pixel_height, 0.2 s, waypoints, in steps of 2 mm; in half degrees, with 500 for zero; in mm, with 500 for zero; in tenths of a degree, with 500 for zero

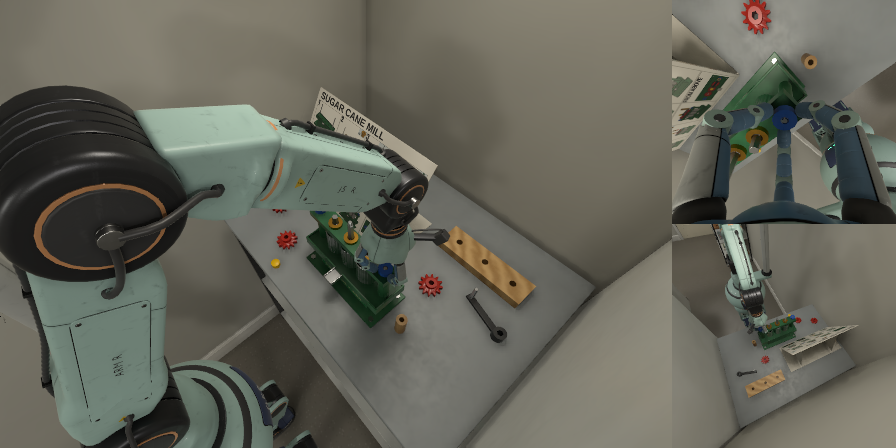R 54 614 322, 1 100 1, -56 1 -83, 30, tips 0 -23 145, 20 12 146, -20 11 146. Base. Camera 1659, -6 82 58, 100 7 0

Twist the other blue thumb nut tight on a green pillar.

R385265526500445500499t500500500i500500500m500500500 B501500500
